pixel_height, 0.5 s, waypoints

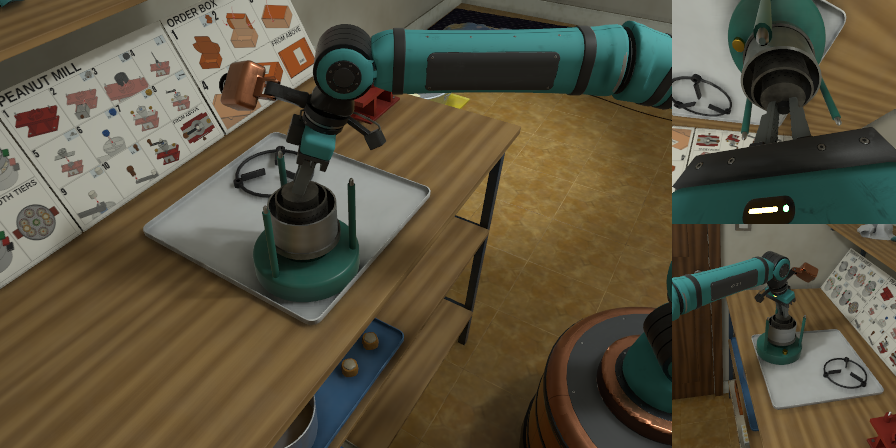R -79 554 726, -35 94 1, -4 0 -100, 17. Camera 751, -2 67 75, 100 4 0

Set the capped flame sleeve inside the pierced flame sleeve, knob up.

R300183192500500499517
